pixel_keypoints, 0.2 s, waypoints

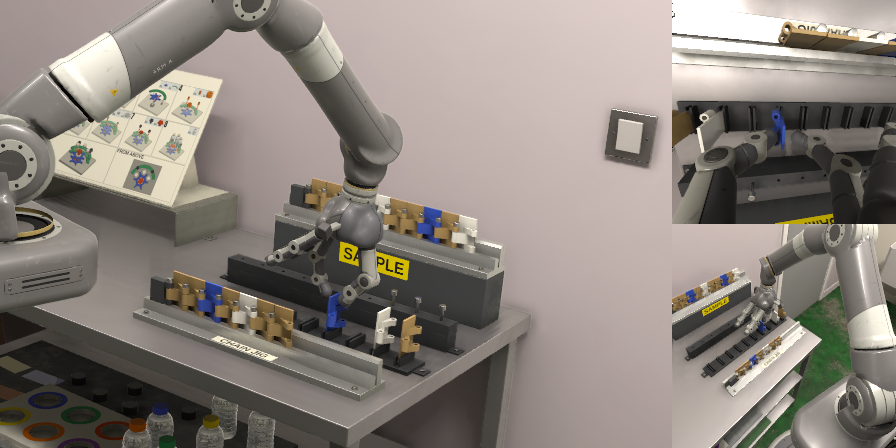R 0 115 1947, -20 91 37, -80 -37 47, 18, tips 0 -21 175, 30 125 157, 0 20 178, -30 125 157. Base. Camera 775, 8 -95 -29

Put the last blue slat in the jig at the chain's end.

R514506500505604502493595499t500505500i500500500m500492500r500500500 B500500500
